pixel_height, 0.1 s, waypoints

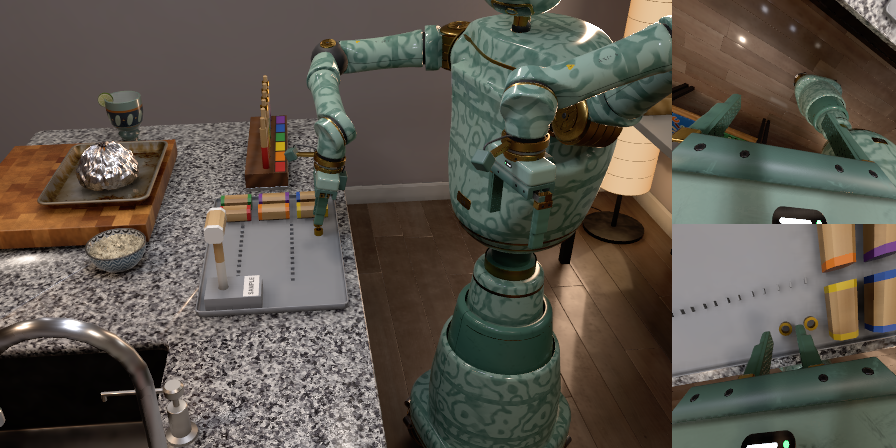R -56 781 1340, -20 98 -1, -7 -1 100, 32. L 273 564 934, 0 100 0, -34 0 94, 110. Base. Camera 837, -1 52 86, 100 2 0

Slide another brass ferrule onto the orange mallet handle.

R318219041499500500501 L513221272500500500500 B500499500
